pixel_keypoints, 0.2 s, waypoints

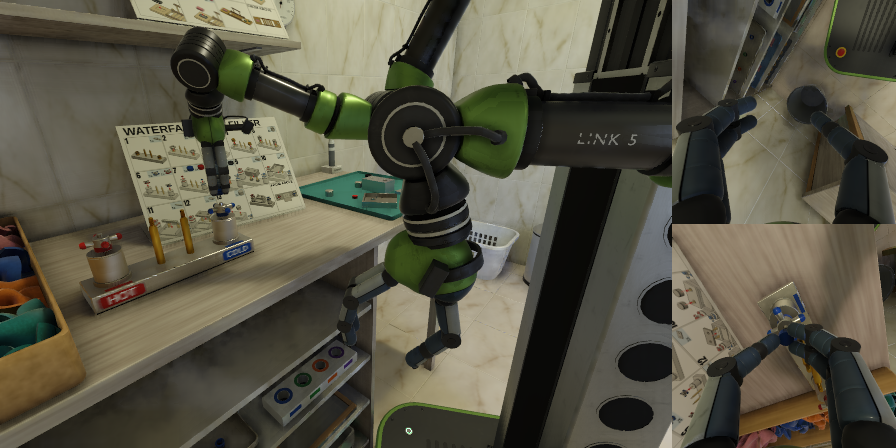R -242 -78 660, 3 93 36, 41 31 -86, 8, tips 0 -13 145, 12 12 146, -12 12 147. L 56 135 370, -34 84 42, 91 40 -6, 60, tips 0 39 145, 12 -38 146, -12 -38 146. Base. Camera 314, -2 -93 -36

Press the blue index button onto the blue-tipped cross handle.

R372360504381448498382451509t500506498i500495498m500495499 L595549502581696501513649501t500500500i500499500m500499500
